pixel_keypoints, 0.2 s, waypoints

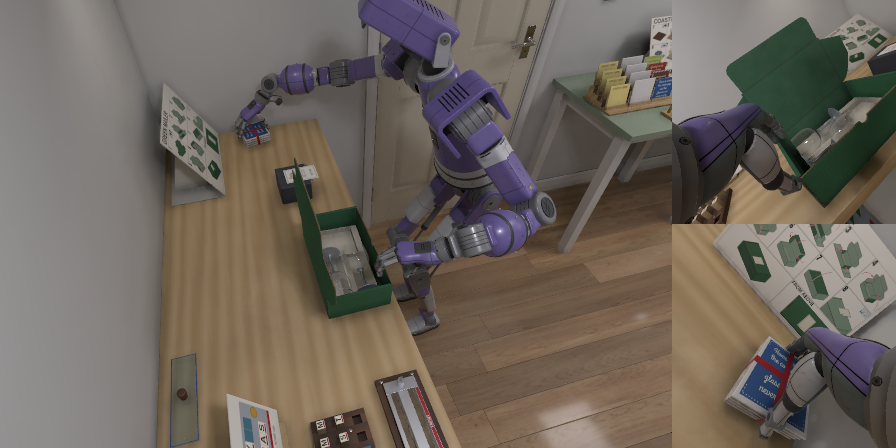R -348 -390 1778, -3 62 78, -89 34 -30, 96, tips 15 -16 122, 21 110 122, 4 106 125, -13 106 121. L 151 120 1109, -39 63 67, 92 30 25, 65, tips 15 -7 124, 21 -87 125, 4 -87 126, -13 -88 122. Base. Camera 1820, -2 -70 -71

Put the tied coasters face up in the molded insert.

R412316488428347487405357489t500543505i499477505m500492501r500495501 L580524500569572499544560501t500500500m500500500r500500500 B500499500
